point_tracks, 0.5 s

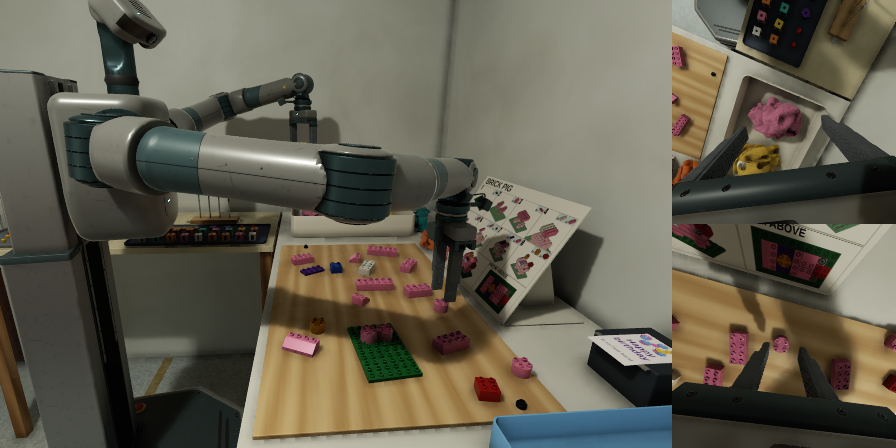R 242 149 815, -2 96 28, 21 27 -94, 50. L -128 -270 1410, -1 96 28, -59 -23 77, 128. Base. Camera 429, 2 -96 -28
0: (448.0, 238.5, 0.782)
1: (435.2, 282.4, 0.848)
2: (450.2, 296.3, 0.782)
10: (301.8, 121.8, 1.377)
11: (292.7, 152.3, 1.468)
12: (312.4, 155.4, 1.353)
base: (0.000, 0.000, 0.000)

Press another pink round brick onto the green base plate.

0: (446.2, 250.1, 0.795)
1: (434.4, 292.4, 0.861)
2: (447.8, 306.9, 0.795)
10: (301.8, 121.9, 1.378)
11: (292.7, 152.3, 1.468)
12: (312.4, 155.5, 1.353)
